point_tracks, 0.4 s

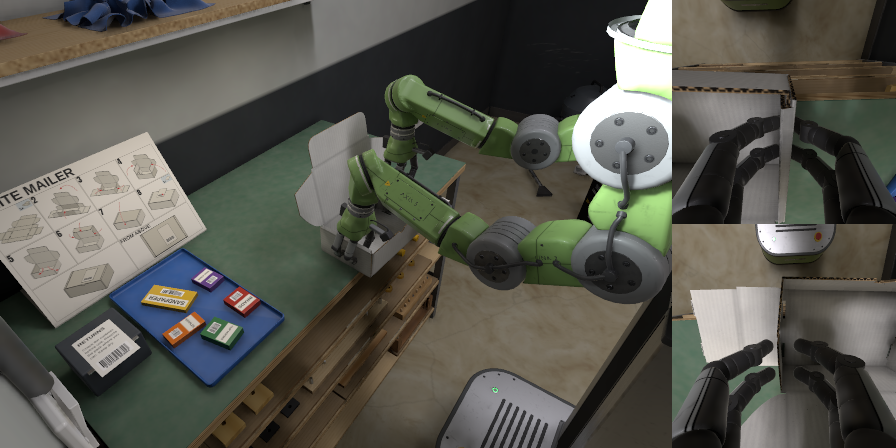R 170 -103 1109, 3 79 62, -62 50 -61, 22, tips 18 -19 147, 18 19 147, -18 19 147, -18 -18 147. L 38 73 1005, -11 71 70, -65 48 -59, 4, tips 18 10 144, 18 -10 144, -18 -10 144, -18 10 144. Base. Camera 727, -4 -78 -62
0: (400.5, 145.0, 1.035)
1: (401.5, 181.7, 1.121)
2: (393.3, 188.5, 1.096)
3: (0.018, -0.019, 0.147)
4: (0.018, 0.019, 0.147)
5: (-0.018, 0.019, 0.147)
6: (-0.018, -0.018, 0.147)
10: (357.3, 217.8, 0.922)
11: (347.2, 255.4, 0.998)
12: (353.3, 250.3, 1.012)
13: (0.018, 0.010, 0.144)
14: (0.018, -0.010, 0.144)
15: (-0.018, -0.010, 0.144)
16: (-0.018, 0.010, 0.144)
base: (0.000, 0.000, 0.000)

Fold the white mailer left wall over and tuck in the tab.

0: (382.5, 147.0, 1.006)
1: (374.4, 191.4, 1.063)
2: (369.5, 193.0, 1.044)
3: (0.019, -0.009, 0.147)
4: (0.018, 0.010, 0.147)
5: (-0.018, 0.010, 0.147)
6: (-0.018, -0.010, 0.147)
10: (358.5, 217.9, 0.922)
11: (348.8, 255.4, 0.999)
12: (353.6, 251.0, 1.011)
13: (0.018, -0.002, 0.137)
14: (0.018, 0.010, 0.133)
15: (-0.018, 0.011, 0.132)
16: (-0.018, -0.010, 0.133)
